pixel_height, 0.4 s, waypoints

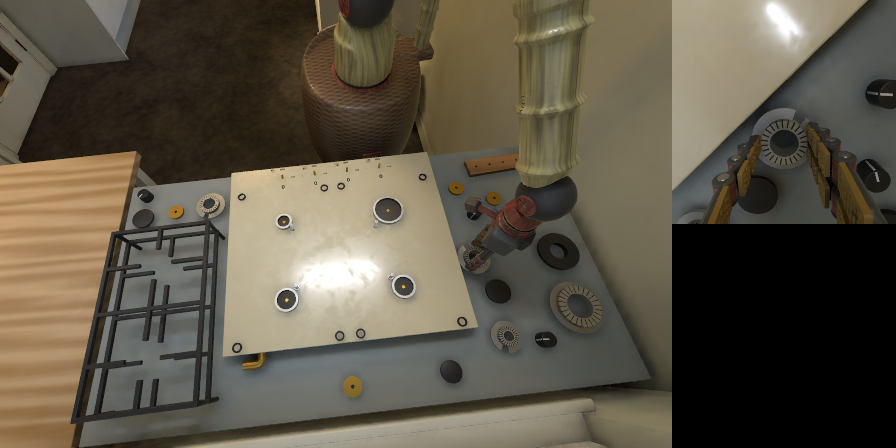R 319 707 243, 0 100 -1, 58 0 82, 52. Base. Camera 747, -3 91 42, 100 4 0

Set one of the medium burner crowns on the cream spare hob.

R483249100500490500490 B500500500
